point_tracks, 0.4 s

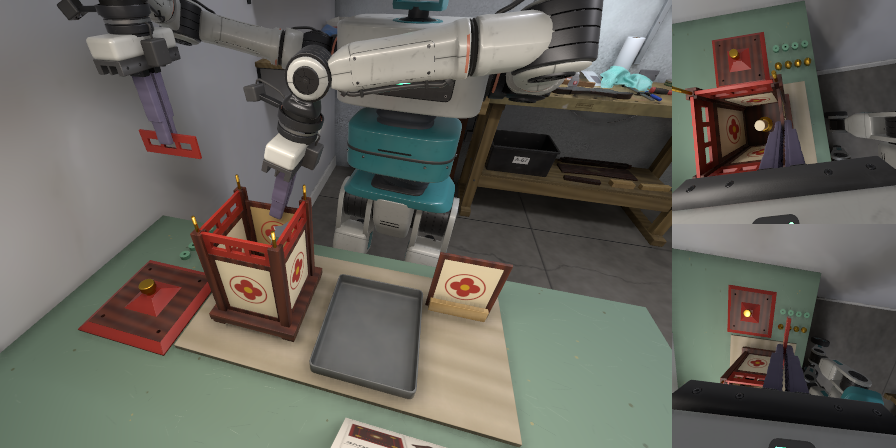R -313 -164 580, -1 78 62, 27 -60 75, 5. L -111 -28 598, -30 69 66, 26 -60 75, 5. Base. Camera 552, 1 -78 -62
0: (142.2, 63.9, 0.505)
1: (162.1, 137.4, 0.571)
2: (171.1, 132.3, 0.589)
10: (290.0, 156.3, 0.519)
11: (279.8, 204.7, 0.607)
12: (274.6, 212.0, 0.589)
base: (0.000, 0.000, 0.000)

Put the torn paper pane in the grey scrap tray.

0: (142.3, 63.8, 0.505)
1: (163.0, 136.8, 0.572)
2: (170.3, 132.7, 0.588)
10: (285.2, 101.1, 0.463)
11: (274.1, 163.9, 0.549)
12: (269.3, 169.2, 0.534)
